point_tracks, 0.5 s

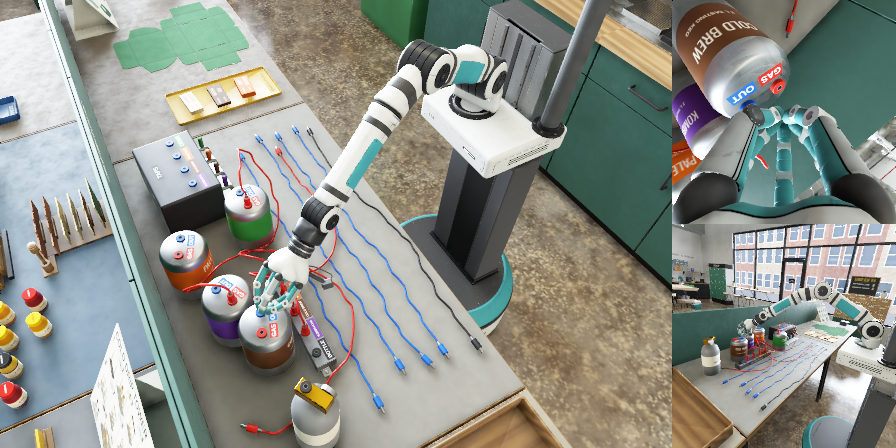R -162 191 1206, -51 85 14, -66 -28 -70, 9, tips 0 -13 148, 9 -2 145, 8 11 148, -7 10 147, -11 -4 147. Base. Camera 1285, 0 -63 -78
0: (290.6, 262.0, 1.190)
1: (269.6, 306.8, 1.216)
2: (260.0, 304.6, 1.196)
3: (0.000, -0.013, 0.148)
4: (0.009, -0.002, 0.145)
5: (0.008, 0.011, 0.148)
6: (-0.007, 0.010, 0.147)
7: (-0.011, -0.004, 0.147)
base: (0.000, 0.000, 0.000)

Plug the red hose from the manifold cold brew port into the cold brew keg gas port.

0: (288.2, 243.9, 1.244)
1: (275.6, 286.9, 1.286)
2: (267.0, 286.8, 1.269)
3: (0.000, -0.011, 0.147)
4: (0.011, -0.003, 0.146)
5: (0.006, 0.009, 0.147)
6: (-0.006, 0.009, 0.146)
7: (-0.010, -0.004, 0.147)
